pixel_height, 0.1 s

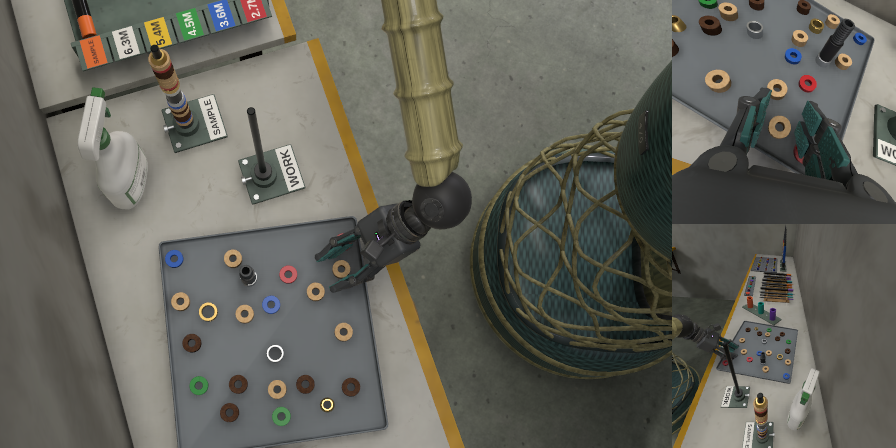R 38 1334 256, -64 71 -31, -43 0 90, 44. Camera 1371, 2 97 24, 100 -2 0

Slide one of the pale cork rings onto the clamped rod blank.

R338267037500500500460
